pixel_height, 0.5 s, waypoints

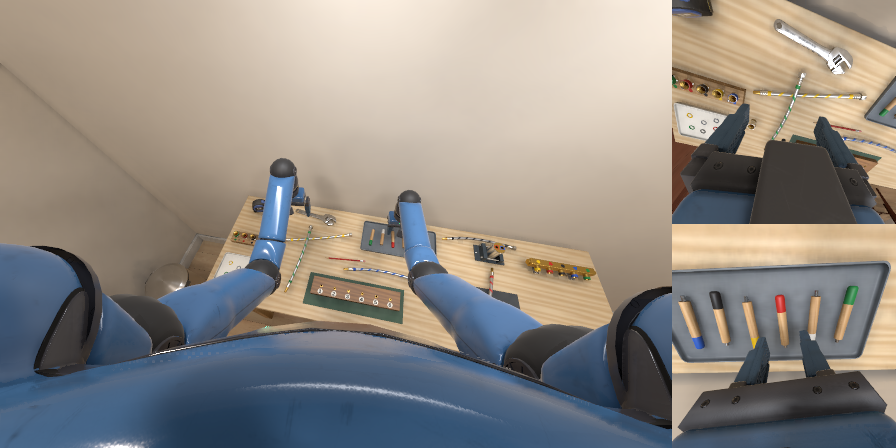R 258 863 465, 1 100 -1, -100 1 4, 44. L -159 728 479, 0 100 0, 100 0 -7, 94. Base. Camera 920, 0 86 50, 100 0 0

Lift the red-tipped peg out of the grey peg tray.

R393230055500500500500 L294211192 B500500500
